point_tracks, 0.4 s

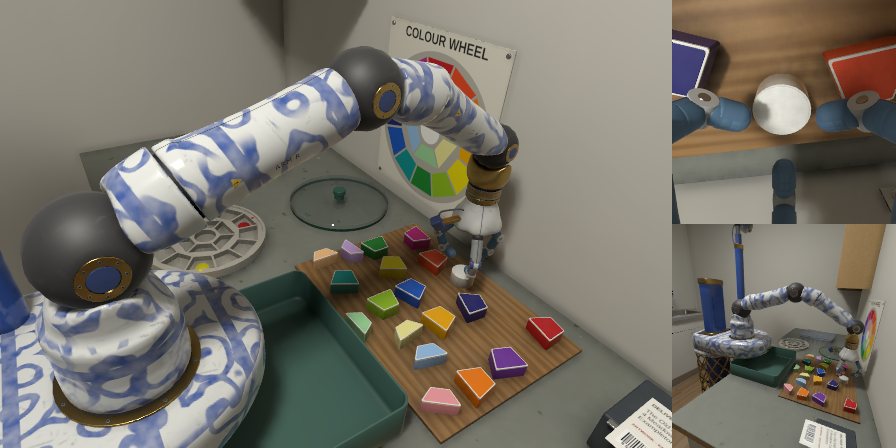R 258 77 897, -3 83 56, 12 -55 83, 47, tips 0 -32 132, 27 16 133, -27 16 133. Base. Camera 614, 3 -83 -56
0: (477.5, 210.6, 0.830)
1: (466.9, 272.3, 0.869)
2: (463.0, 251.3, 0.924)
3: (0.000, -0.032, 0.132)
4: (0.027, 0.016, 0.133)
5: (-0.027, 0.016, 0.133)
base: (0.000, 0.000, 0.000)

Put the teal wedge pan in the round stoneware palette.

0: (476.3, 213.3, 0.832)
1: (469.4, 274.8, 0.871)
2: (458.6, 253.6, 0.926)
